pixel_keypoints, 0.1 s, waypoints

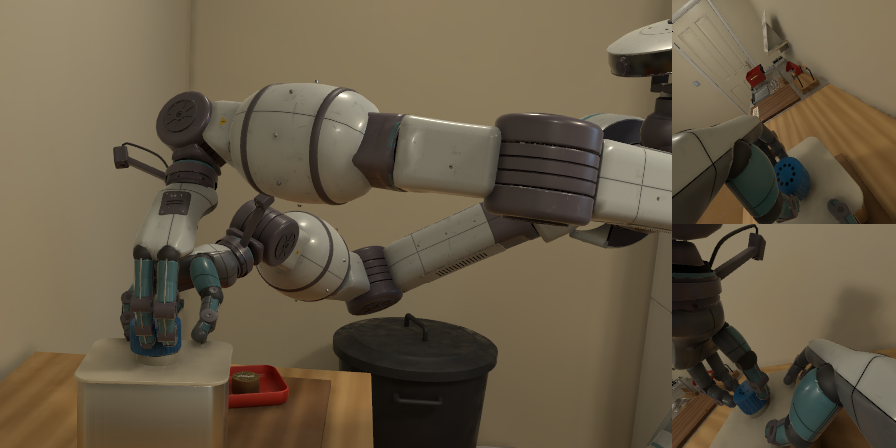R -219 138 1077, 2 66 -75, -100 -6 -8, 41, tips 25 16 153, 23 101 155, 9 54 88. L -211 119 1003, -6 98 19, -2 -19 98, 51, tips 22 -19 153, 30 -92 155, 6 -88 153. Camera 528, 6 -98 -19

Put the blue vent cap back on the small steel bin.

R342566499357666500304662500t496496500i498502500m500500501 L325513501328647494320669508t501489499i499509499m500500501
